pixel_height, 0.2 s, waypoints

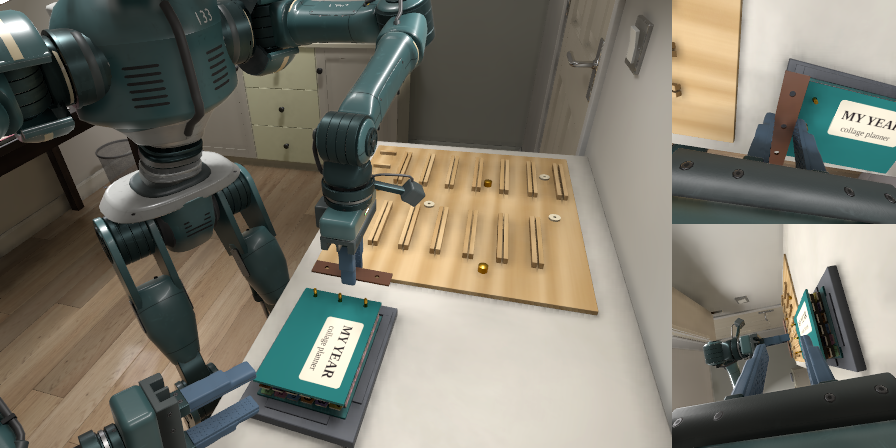R -122 417 304, 77 14 63, -7 99 -14, 40. L -1 438 524, 0 100 0, -33 0 -95, 23. Base. Camera 521, -3 56 83, 100 6 0

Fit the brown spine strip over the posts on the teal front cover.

R242391105 L342279081500500500477 B500500500
